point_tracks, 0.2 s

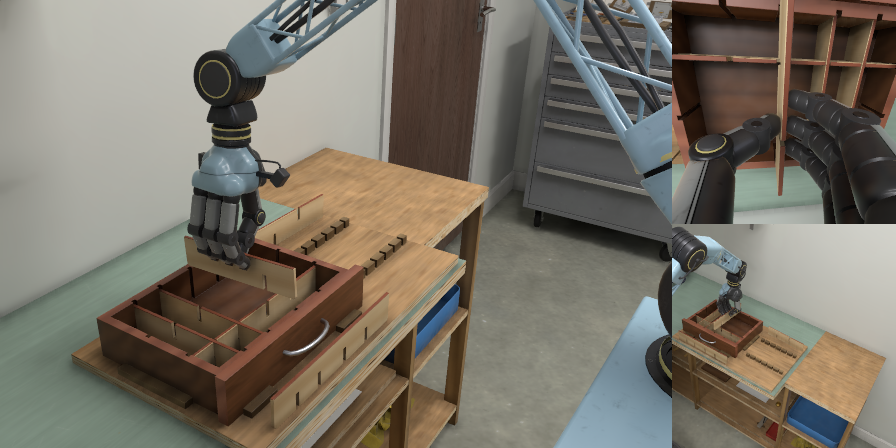R -165 43 1111, -3 94 33, -54 26 -80, 0, tips 0 -14 175, 30 10 178, 0 10 178, -30 10 177. Base. Camera 700, 1 -89 -45
0: (231.2, 177.7, 1.071)
1: (236.6, 247.6, 1.119)
2: (228.3, 251.3, 1.102)
3: (0.000, -0.014, 0.175)
4: (0.030, 0.010, 0.178)
5: (0.000, 0.010, 0.178)
6: (-0.030, 0.010, 0.177)
base: (0.000, 0.000, 0.000)

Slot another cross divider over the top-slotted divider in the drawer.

0: (231.2, 178.3, 1.071)
1: (236.5, 248.3, 1.119)
2: (228.3, 251.9, 1.103)
3: (0.000, 0.004, 0.167)
4: (0.030, 0.001, 0.174)
5: (0.000, -0.001, 0.173)
6: (-0.030, 0.001, 0.174)
